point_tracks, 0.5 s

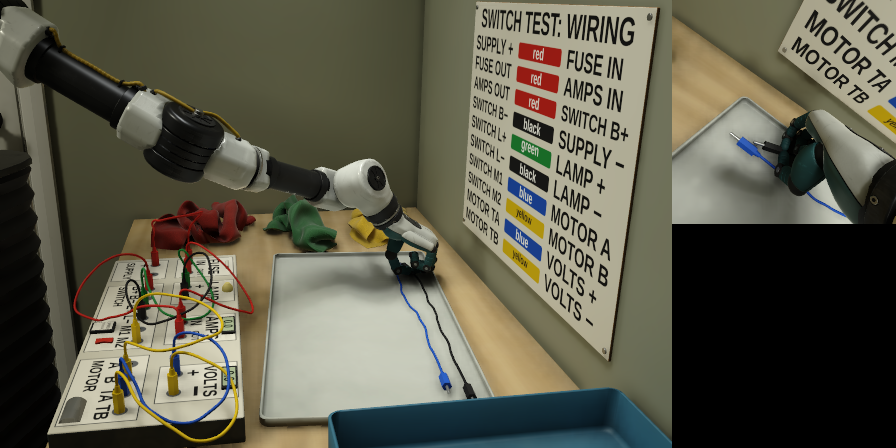R 142 99 1303, -2 92 39, 99 -5 15, 0, tips 18 38 106, 21 52 107, 6 44 69, -10 40 61, -21 39 55. Base. Camera 503, 0 -95 -31
0: (415.1, 216.4, 1.257)
1: (406.0, 276.5, 1.302)
2: (416.4, 275.9, 1.305)
3: (0.018, 0.038, 0.106)
4: (0.021, 0.052, 0.107)
5: (0.006, 0.044, 0.069)
6: (-0.010, 0.040, 0.061)
7: (-0.021, 0.039, 0.055)
base: (0.000, 0.000, 0.000)

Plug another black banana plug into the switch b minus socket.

0: (416.1, 199.6, 1.247)
1: (406.9, 260.7, 1.291)
2: (417.4, 260.1, 1.295)
3: (0.019, 0.049, 0.100)
4: (0.021, 0.041, 0.100)
5: (0.006, 0.044, 0.063)
6: (-0.010, 0.041, 0.058)
7: (-0.021, 0.040, 0.051)
